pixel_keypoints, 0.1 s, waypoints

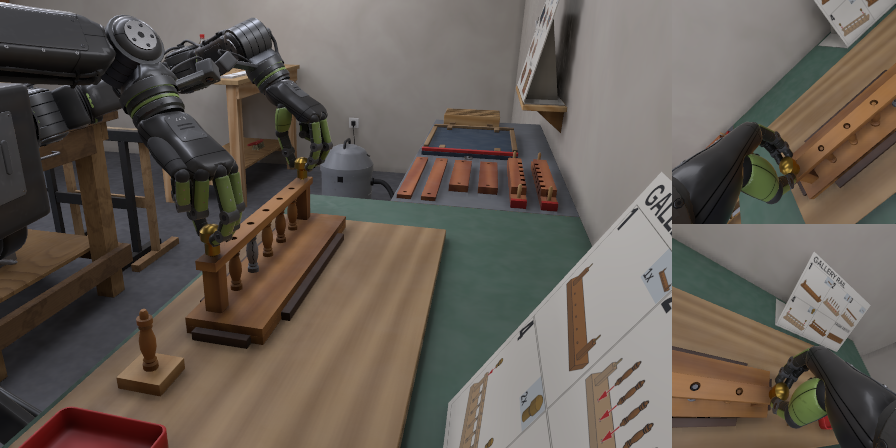R -147 6 650, -1 94 35, 80 22 -57, 18, tips 17 30 124, 24 63 125, 6 64 125, -10 40 58, -21 39 53. L -60 -109 959, 0 94 35, -92 -14 36, 18, tips 15 -31 124, 25 -65 125, 6 -63 124, -9 -41 58, -21 -40 53. Base. Camera 1243, 0 -93 -36

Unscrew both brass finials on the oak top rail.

R367355498366506483386506515t497511497i499494498m501494498r500501499l500501498 L464301499458406489473405509t501490497i498506498m500503499r499499498l500499499 B500500500
